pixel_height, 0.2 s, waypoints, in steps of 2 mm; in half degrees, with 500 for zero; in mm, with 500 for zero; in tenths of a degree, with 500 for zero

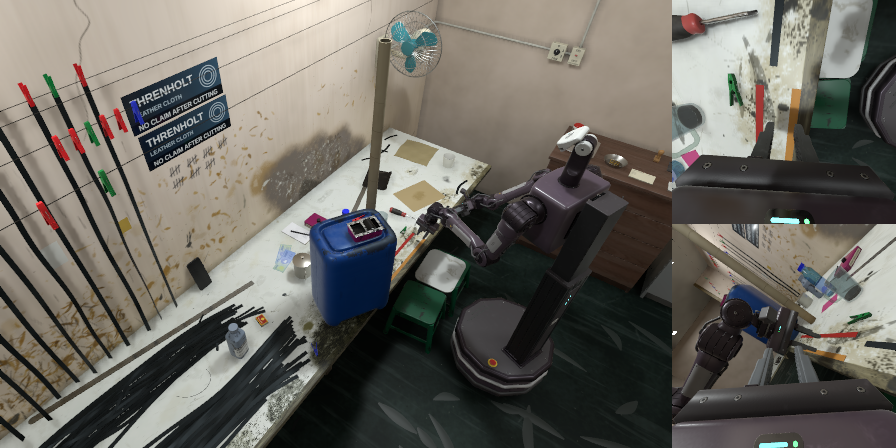R 618 1541 1697, -87 0 -48, -30 78 55, 30. L 476 1635 1629, -17 98 14, 78 22 -59, 28. Base. Camera 1706, 1 69 72, 100 -1 0

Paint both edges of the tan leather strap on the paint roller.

R448213082500500500500 L421235031496500496500
